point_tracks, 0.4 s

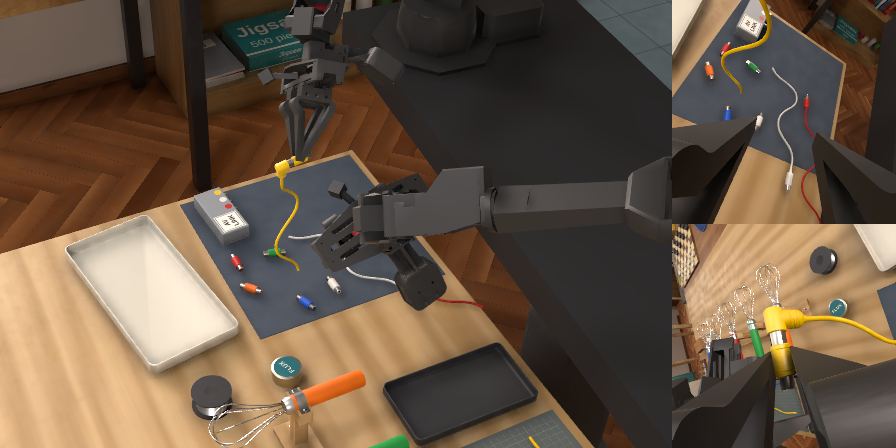R -41 -87 1338, -12 99 -4, -32 0 95, 10. L 21 -1 1367, -23 4 97, 81 -55 21, 36. Camera 1876, 3 -74 -67
0: (313.0, 54.0, 1.344)
1: (304.8, 150.4, 1.324)
2: (297.5, 152.1, 1.353)
10: (378.1, 218.3, 1.250)
11: (370.0, 210.2, 1.373)
12: (334.0, 234.9, 1.361)

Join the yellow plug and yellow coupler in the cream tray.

0: (290.0, 57.8, 1.349)
1: (271.1, 154.3, 1.349)
2: (263.8, 152.2, 1.366)
10: (368.3, 224.9, 1.329)
11: (362.6, 234.9, 1.451)
12: (326.9, 254.0, 1.434)
